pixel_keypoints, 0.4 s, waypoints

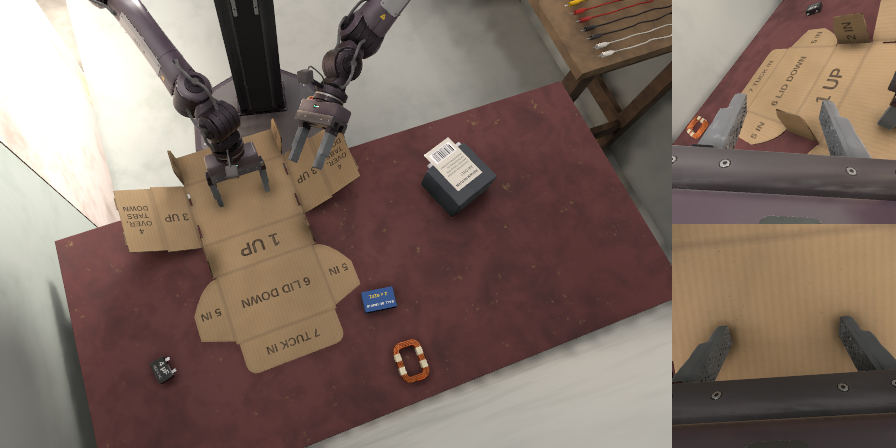R -215 -71 1231, 10 65 75, -94 32 -15, 99. L -61 -133 1101, -35 94 1, -68 -26 68, 67. Base. Camera 1975, 3 -35 -94

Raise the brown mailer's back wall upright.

R394399510432443510381469509 L513366480474434497484440458 B500500500
